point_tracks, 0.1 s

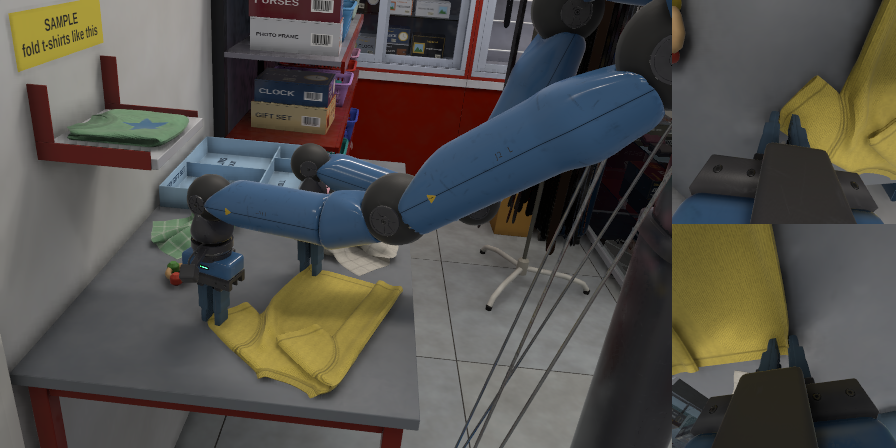R -52 88 1216, -2 91 42, -91 -18 36, 16. L -213 158 1044, -6 90 43, 91 23 -34, 16. Base. Camera 1443, 7 -90 -43
0: (309.7, 212.2, 1.166)
1: (317.8, 267.8, 1.209)
2: (301.9, 264.1, 1.223)
10: (211.9, 253.2, 0.992)
11: (222.4, 315.9, 1.038)
12: (205.2, 310.1, 1.050)
base: (0.000, 0.000, 0.000)

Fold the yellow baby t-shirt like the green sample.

0: (310.7, 213.1, 1.166)
1: (317.8, 268.4, 1.210)
2: (303.6, 265.1, 1.222)
10: (213.2, 255.0, 0.991)
11: (222.8, 317.3, 1.038)
12: (207.4, 312.1, 1.049)
